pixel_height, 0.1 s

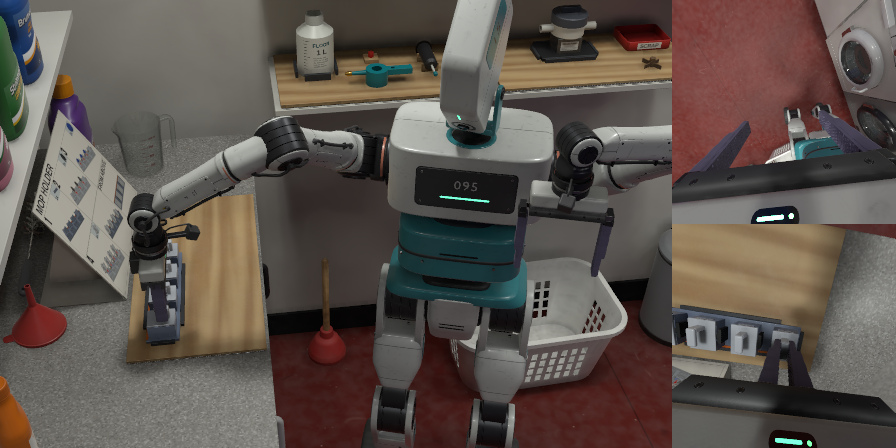R -376 1243 1324, -1 100 0, 13 0 -99, 13. L 396 1030 1221, 0 100 0, -98 0 19, 128. Base. Camera 1312, -1 61 79, 100 1 0

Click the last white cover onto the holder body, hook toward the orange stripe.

R162316056500500499487 L554263282500500500500 B500500500
